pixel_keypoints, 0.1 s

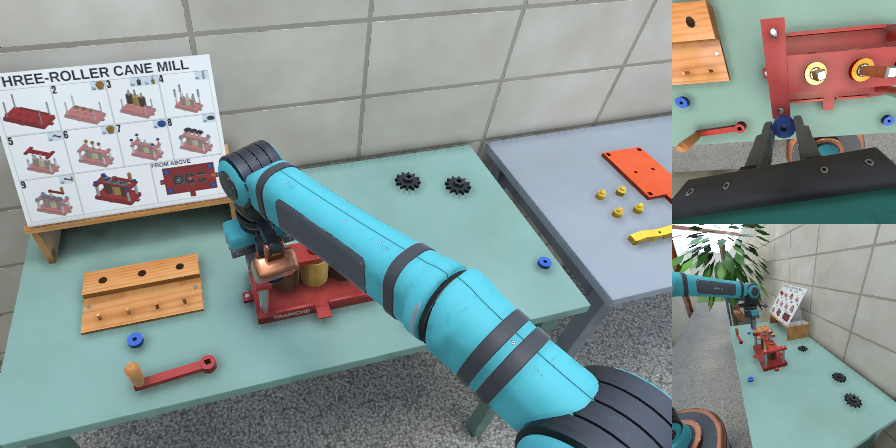R -134 80 892, -4 70 72, 91 -27 31, 28. Camera 869, 4 -69 -72

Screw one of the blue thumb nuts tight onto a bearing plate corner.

R419500517420569521429564511
